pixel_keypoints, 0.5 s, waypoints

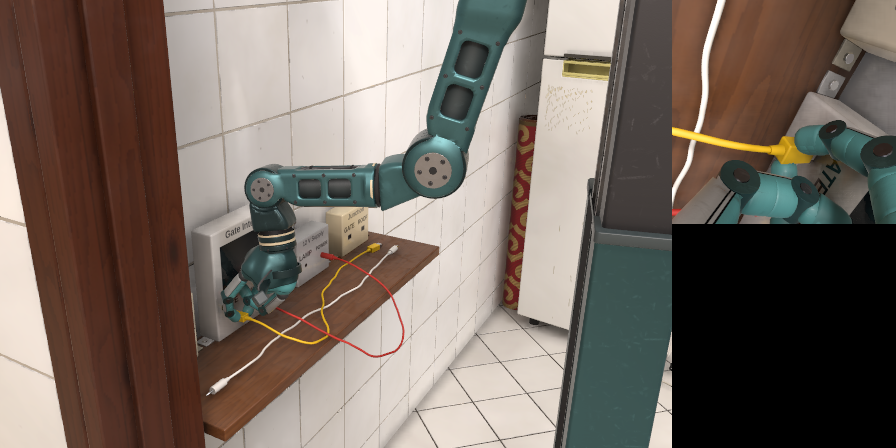R -154 157 1158, -43 74 51, -71 -63 32, 23, tips 0 29 107, 15 9 150, -11 7 148. Base. Camera 611, -1 -93 -36

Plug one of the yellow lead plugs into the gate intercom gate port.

R431559504409641506399623502t500500499i480489488m517490489 B500500500
